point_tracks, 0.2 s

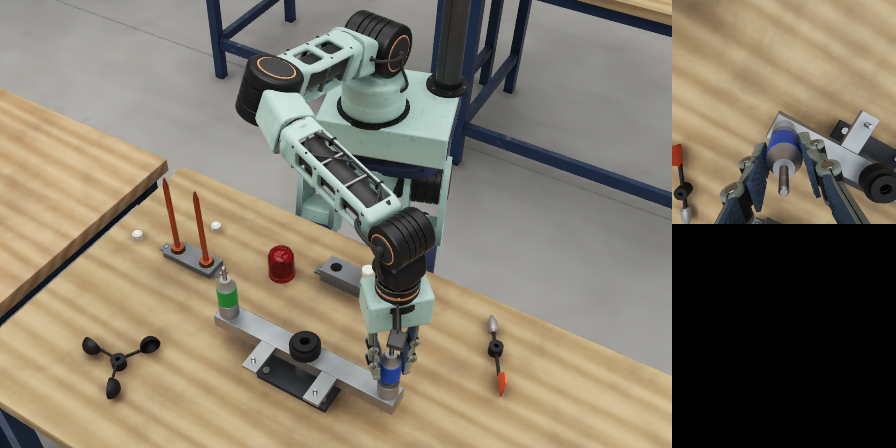R 85 218 1231, 0 71 70, -98 15 -15, 34. Base. Camera 1173, 0 -71 -71
0: (393.8, 313.8, 1.146)
1: (406.2, 359.0, 1.235)
2: (372.7, 365.1, 1.226)
base: (0.000, 0.000, 0.000)

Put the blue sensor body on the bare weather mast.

0: (393.9, 315.4, 1.150)
1: (403.9, 360.8, 1.239)
2: (375.3, 366.1, 1.231)
